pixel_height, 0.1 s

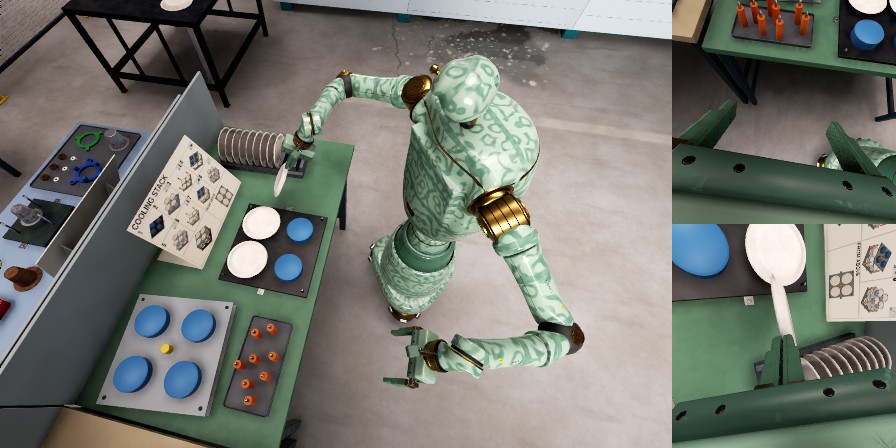R -195 925 766, -48 87 -10, -88 -48 7, 1. L 130 887 100, -64 77 8, 25 11 96, 110. Base. Camera 1127, -2 87 49, 100 2 0

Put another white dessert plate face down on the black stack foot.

R290177188500496515499 L392355240
